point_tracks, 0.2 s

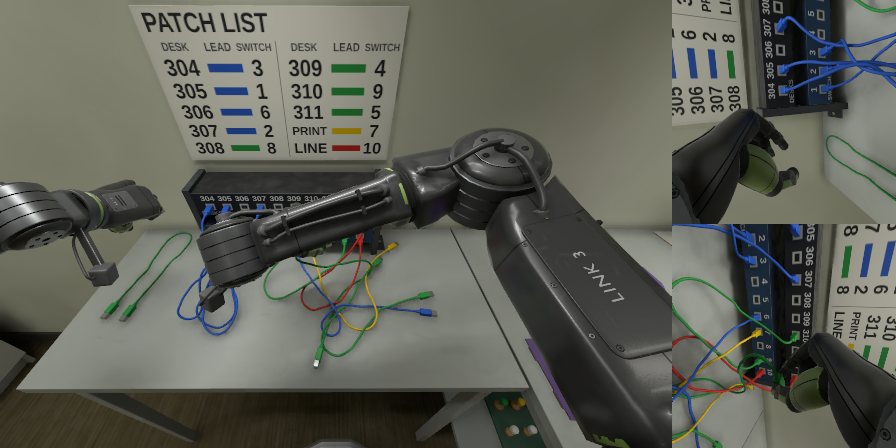R -39 42 490, 65 33 69, -41 -61 68, 1, tips 15 36 124, 16 59 125, 7 45 63, -10 43 56, -22 42 51. L -405 -5 518, -55 24 80, -63 52 -58, 16, tips 15 -25 124, 15 -68 125, 6 -44 74, -10 -40 66, -22 -39 59. Base. Head 0 42. Camera 1352, 0 -75 -67
0: (263.2, 225.1, 0.407)
1: (317.0, 248.4, 0.483)
2: (313.1, 241.2, 0.497)
3: (0.015, 0.036, 0.124)
4: (0.016, 0.059, 0.125)
5: (0.007, 0.045, 0.063)
6: (-0.010, 0.043, 0.056)
7: (-0.022, 0.042, 0.051)
10: (133.6, 203.1, 0.421)
11: (129.5, 225.1, 0.507)
12: (148.2, 216.2, 0.528)
13: (0.015, -0.025, 0.124)
14: (0.015, -0.068, 0.125)
15: (0.006, -0.044, 0.074)
16: (-0.010, -0.040, 0.066)
17: (-0.022, -0.039, 0.059)
base: (0.000, 0.000, 0.000)
head: (0.000, 0.726)

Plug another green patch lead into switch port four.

0: (260.1, 225.2, 0.401)
1: (312.6, 243.6, 0.487)
2: (307.6, 237.5, 0.499)
3: (0.018, 0.054, 0.118)
4: (0.019, 0.041, 0.118)
6: (-0.011, 0.042, 0.056)
7: (-0.021, 0.041, 0.051)
10: (133.3, 203.0, 0.421)
11: (129.4, 225.0, 0.507)
12: (148.0, 216.1, 0.528)
15: (0.006, -0.044, 0.073)
17: (-0.021, -0.039, 0.059)
